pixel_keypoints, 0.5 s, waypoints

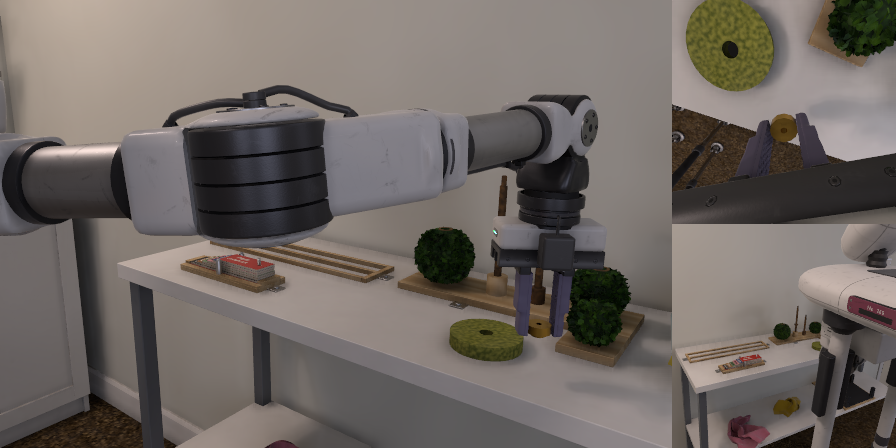R 233 114 650, -1 97 22, 100 2 -7, 27. Base. Camera 1105, 0 -97 -23

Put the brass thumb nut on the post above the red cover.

R607468640597604623606599646 B500500500
